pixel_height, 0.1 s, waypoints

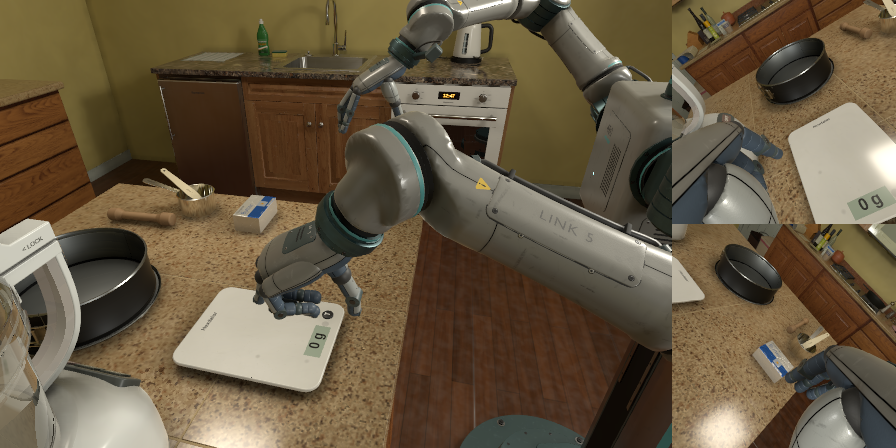R 64 272 829, 0 100 0, -100 0 -5, 93, tips 15 -10 122, 21 103 119, 4 105 123, -13 105 119, -28 101 98. L -45 330 372, 5 99 14, 99 -3 -13, 62, tips 15 10 122, 21 -103 119, 6 -31 92, -9 -30 99, -16 -31 85. Camera 482, -1 51 86, 100 2 0

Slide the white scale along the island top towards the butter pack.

L252343106502502499501t500500500m500500500r500501495l500501498
